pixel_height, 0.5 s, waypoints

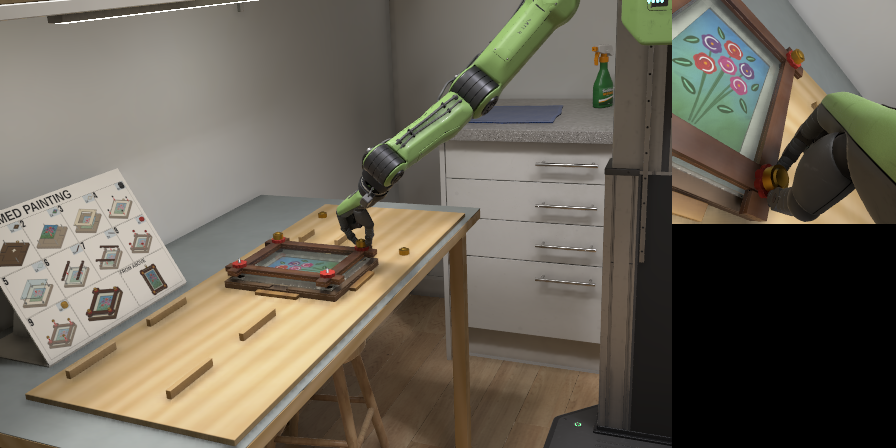R 14 570 1675, 18 96 23, -79 0 61, 8, tips 13 30 124, 16 62 125, 7 45 63, -11 43 56. Base. Camera 648, -2 30 95, 100 7 0

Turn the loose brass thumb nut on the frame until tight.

R360238080494558507492t507517494i501486495m500500500r500500500 B500500500
